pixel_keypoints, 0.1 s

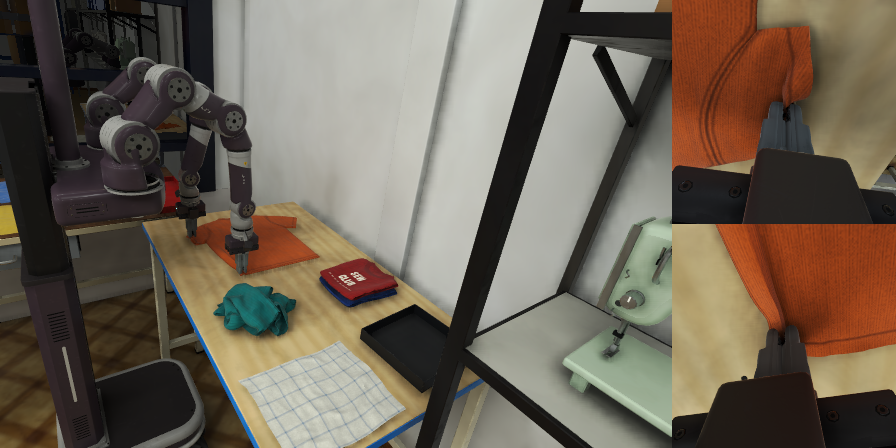R -311 147 1289, -11 90 41, 82 -15 55, 4. L -541 35 1468, -11 91 41, -82 15 -55, 5. Base. Camera 711, 11 -91 -41

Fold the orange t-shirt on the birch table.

R407515499404563502409562498 L356460496353506494362503499 B500500500
